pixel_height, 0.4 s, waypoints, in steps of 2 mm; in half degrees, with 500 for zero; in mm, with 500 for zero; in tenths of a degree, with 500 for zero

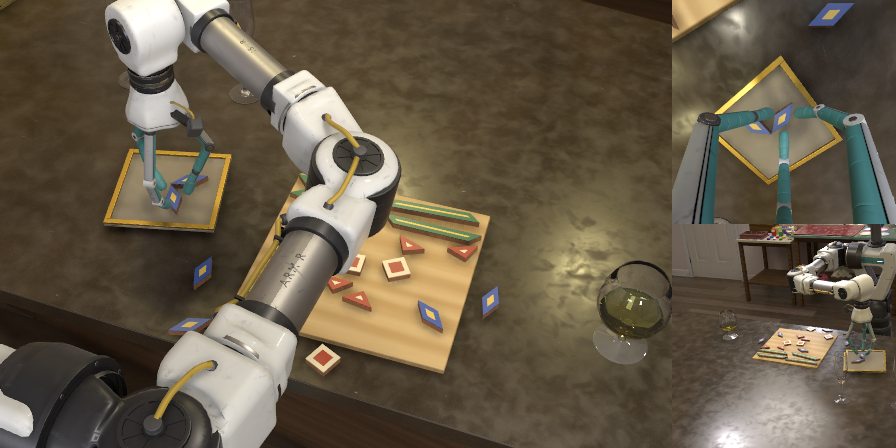R -242 957 997, 0 100 0, -96 0 -29, 31, tips 0 -22 200, 19 11 199, -19 11 199. Base. Camera 1820, 0 72 70, 100 0 0

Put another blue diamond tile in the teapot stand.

R212249439499456500501t500501500i500500500m500500500 B500500500
